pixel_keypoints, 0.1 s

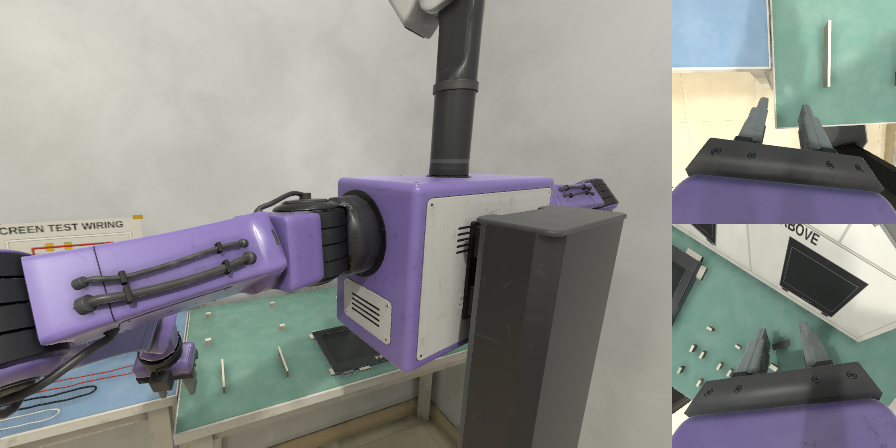R 382 265 1101, -42 82 39, 44 -19 88, 44. L -326 337 633, -9 80 60, 98 -3 18, 44. Base. Camera 538, 1 -98 -21

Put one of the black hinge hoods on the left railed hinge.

R625572496607619487607607491 B500500500
